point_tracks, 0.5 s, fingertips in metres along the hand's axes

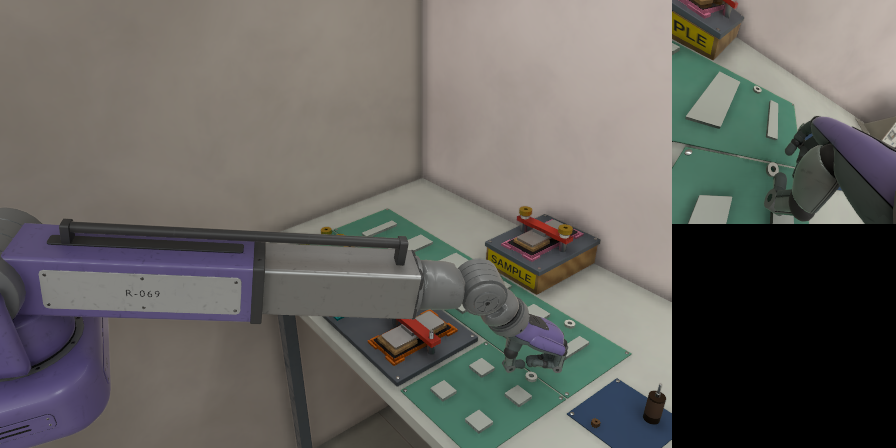R 334 245 1014, 6 87 50, 99 -13 11, 12, tips 17 26 104, 17 69 106, 6 36 86, -8 31 78, -18 32 70. Base. Camera 766, -7 -86 -50
0: (539.3, 311.3, 0.955)
1: (522.8, 368.8, 1.012)
2: (540.6, 365.9, 1.016)
3 thumb: (0.017, 0.026, 0.104)
4 index: (0.017, 0.069, 0.106)
5 middle: (0.006, 0.036, 0.086)
6 ring: (-0.008, 0.031, 0.078)
7 little: (-0.018, 0.032, 0.070)
base: (0.000, 0.000, 0.000)

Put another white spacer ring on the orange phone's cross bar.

0: (536.8, 325.0, 0.970)
1: (522.9, 380.2, 1.029)
2: (536.4, 377.9, 1.032)
3 thumb: (0.017, 0.031, 0.104)
4 index: (0.017, 0.064, 0.105)
7 little: (-0.018, 0.032, 0.071)
